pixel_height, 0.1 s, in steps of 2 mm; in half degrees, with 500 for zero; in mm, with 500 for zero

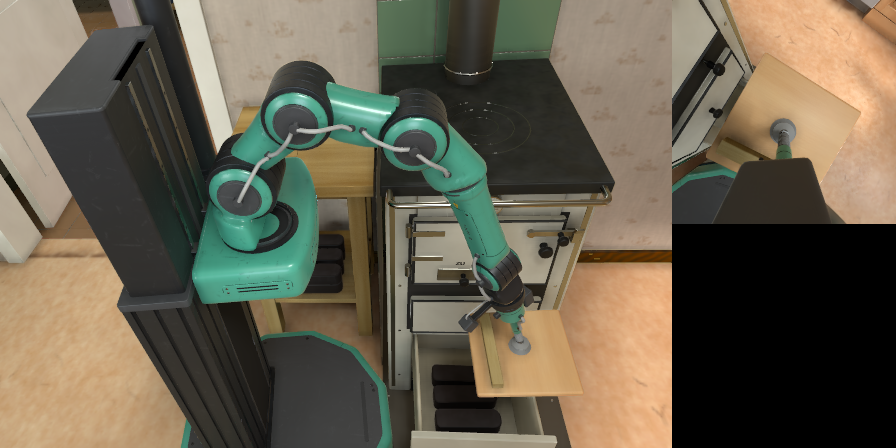R 314 924 596, 32 95 3, 49 -14 -86, 0. Camera 1493, -6 68 74, 100 8 0

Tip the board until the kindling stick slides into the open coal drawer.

R520346281500500499500
